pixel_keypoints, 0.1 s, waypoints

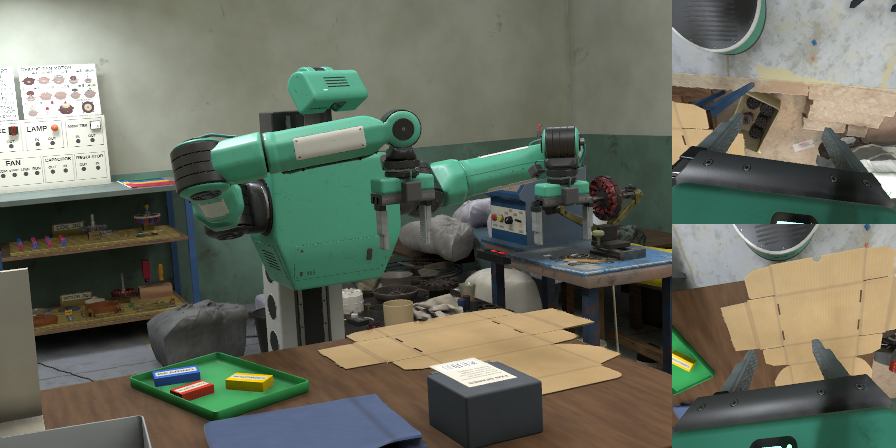R 129 31 1653, 6 99 14, 91 -11 39, 76. L 506 28 1973, 6 99 14, 96 -10 26, 110. Base. Camera 472, -6 -99 -14

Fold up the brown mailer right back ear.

R558462481549562486576556477 L710451478741530471682536486 B500500500
